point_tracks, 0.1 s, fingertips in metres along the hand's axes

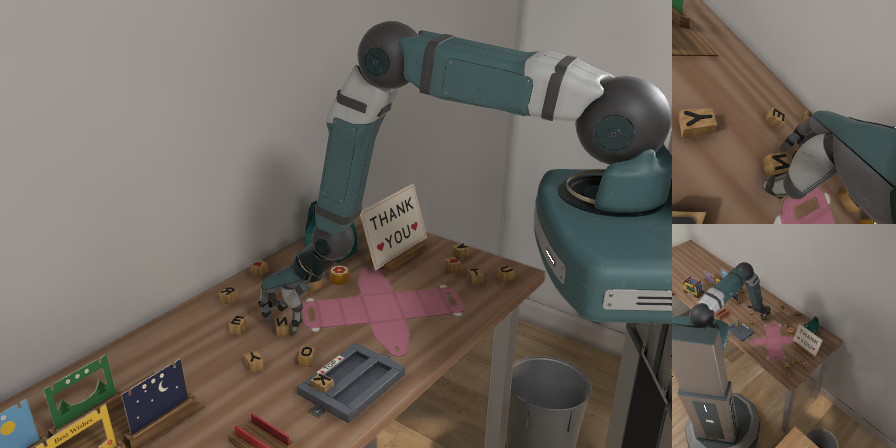R -108 193 1376, 0 91 42, -83 -23 50, 29, tips 15 17 124, 15 77 126, 6 44 74. Base. Camera 811, -3 -89 -45
0: (278.3, 267.4, 1.326)
1: (290.4, 324.5, 1.364)
2: (270.9, 317.1, 1.389)
3 thumb: (0.015, 0.017, 0.124)
4 index: (0.015, 0.077, 0.126)
5 middle: (0.006, 0.044, 0.074)
base: (0.000, 0.000, 0.000)

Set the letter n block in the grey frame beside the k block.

0: (293.8, 264.7, 1.345)
1: (287.6, 326.0, 1.360)
2: (274.6, 314.8, 1.395)
5 middle: (0.006, 0.043, 0.074)
